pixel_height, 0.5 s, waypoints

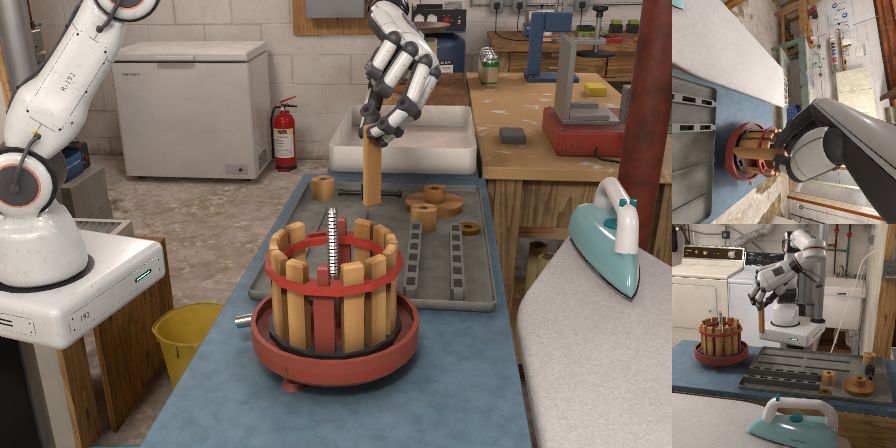R 54 255 999, -47 79 -38, 60 -3 -80, 7, tips 21 51 177, 34 79 179, 8 81 178, -15 61 80, -31 60 72. Base. Camera 538, -1 38 93, 100 2 0

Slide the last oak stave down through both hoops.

R323122316499539501493t501511497i499494498m500494498r500500500l501500500 B500500500
